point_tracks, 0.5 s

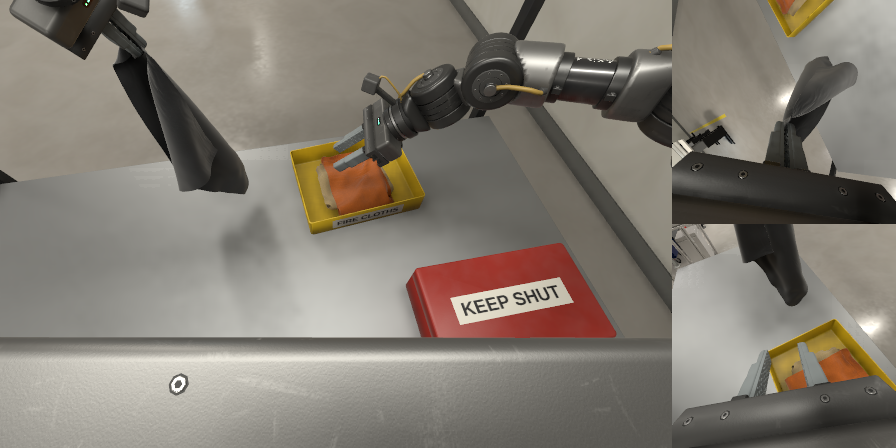R 10 -135 606, -75 31 58, 0 -88 48, 39. L -276 -246 415, -5 -5 100, -52 85 1, 3. Base. Head 0 61. Camera 672, 0 -48 -87
0: (392.1, 124.5, 0.536)
1: (340.1, 166.4, 0.592)
2: (340.0, 143.6, 0.620)
10: (54.9, -26.3, 0.295)
11: (127.0, 48.7, 0.415)
12: (135.6, 34.2, 0.414)
base: (0.000, 0.000, 0.000)
head: (0.001, 1.065)

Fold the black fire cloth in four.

0: (376.0, 139.1, 0.548)
1: (318.4, 169.9, 0.591)
2: (321.3, 146.9, 0.618)
10: (57.4, -27.8, 0.293)
11: (123.8, 42.9, 0.412)
12: (135.6, 33.9, 0.413)
